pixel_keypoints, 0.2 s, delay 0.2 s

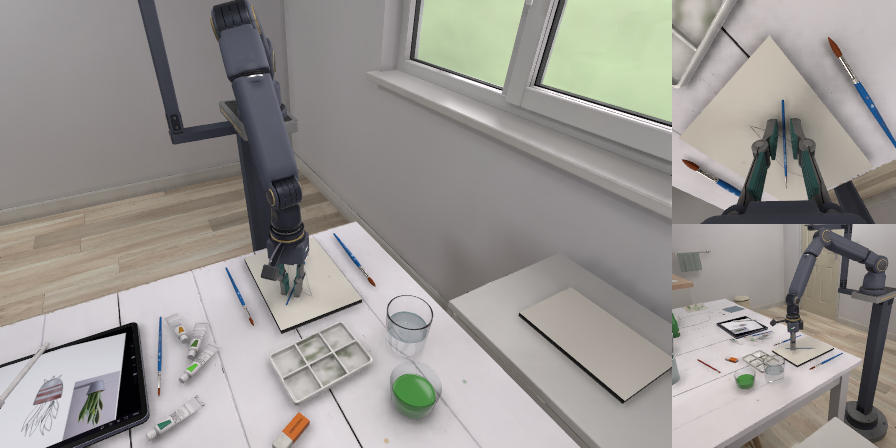R -93 132 810, -1 82 57, -98 -13 16, 16. Camera 600, 1 -82 -57

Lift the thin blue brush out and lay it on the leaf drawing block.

R452518491464589491445585493
